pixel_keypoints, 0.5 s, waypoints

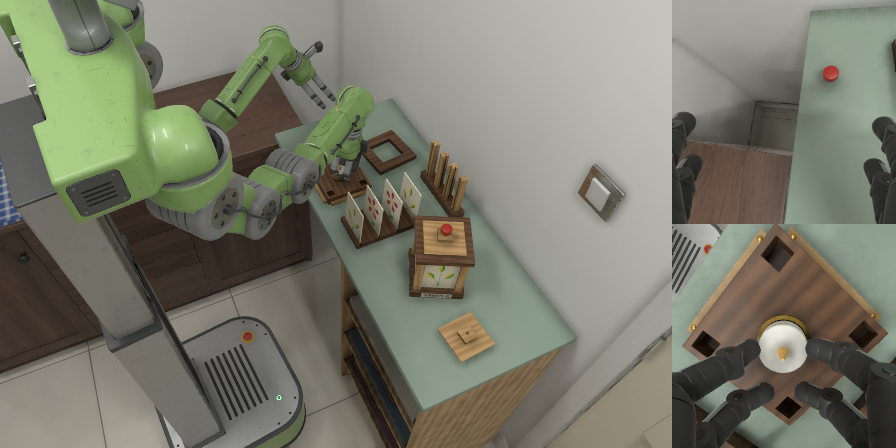R 27 -151 1534, -7 58 81, 40 -73 56, 32, tips 18 -24 146, 18 24 146, -18 16 144, -18 -16 144. L -63 -415 1594, 36 14 92, 50 81 -32, 126, tips 18 74 147, 18 -74 147, -18 -74 147, -18 74 147. Base. Camera 1188, -1 -60 -80

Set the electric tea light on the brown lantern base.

R512379505506429508511416502t500505498i500493498m500501501r500499500 L461264500 B500500500
